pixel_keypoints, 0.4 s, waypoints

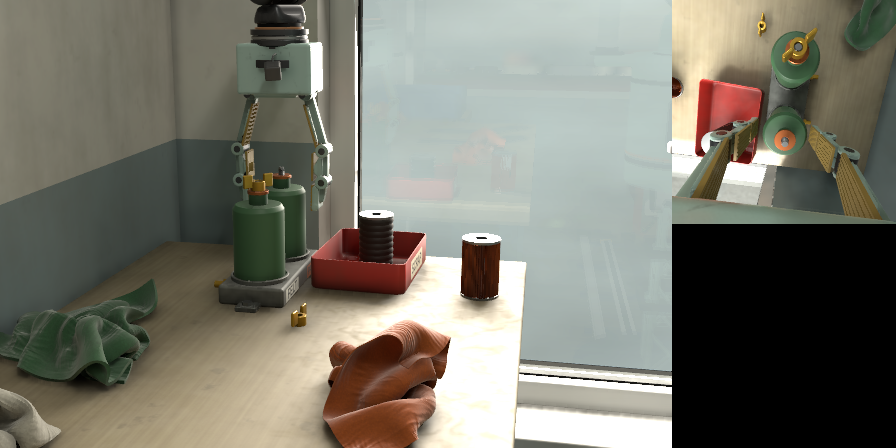R -86 -47 1457, 1 97 23, -97 -5 22, 100. Base. Camera 436, 0 -97 -24

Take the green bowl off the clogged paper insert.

R445346500482459500411454500 B500500500
